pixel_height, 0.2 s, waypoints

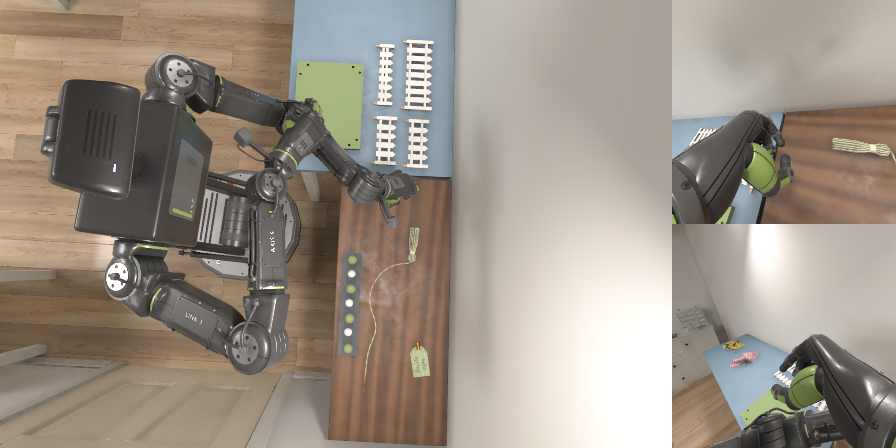R -75 834 349, -14 63 76, 88 -26 38, 12, tips 15 28 124, 15 65 125, 6 44 75, -10 40 66, -22 39 59. L 189 1121 191, 10 98 -17, -88 1 -48, 4, tips 18 -33 106, 18 -61 108, 6 -43 74, -10 -40 66, -21 -39 60. Base. Camera 1263, 0 99 11, 100 0 0

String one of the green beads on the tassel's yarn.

R300107429500500500499t500500500i499500500m500500500r500500500l500500501 L400200141500500500501t500500500i500500499m500500500r500500500l500500500 B509488464
